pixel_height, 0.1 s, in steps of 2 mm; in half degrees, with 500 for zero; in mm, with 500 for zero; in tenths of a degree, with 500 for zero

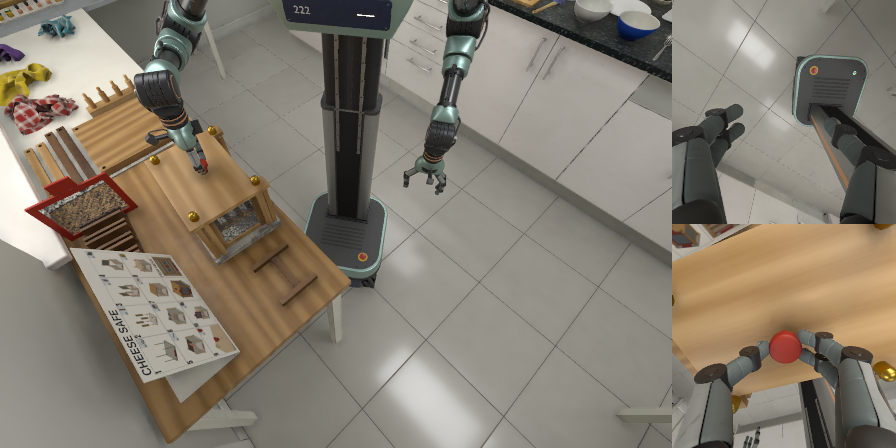R -384 676 595, 0 100 -1, -42 1 91, 28, tips 0 -23 145, 12 22 146, -12 23 146. L 279 905 683, 0 100 0, -98 0 19, 90, tips 0 54 145, 12 -53 147, -12 -53 147. Base. Camera 1734, -2 86 51, 100 2 0

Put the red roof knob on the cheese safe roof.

R199163529500493500498t500501500m500500500 L421185415500500500501t500500501i500500500m500500500 B500500500
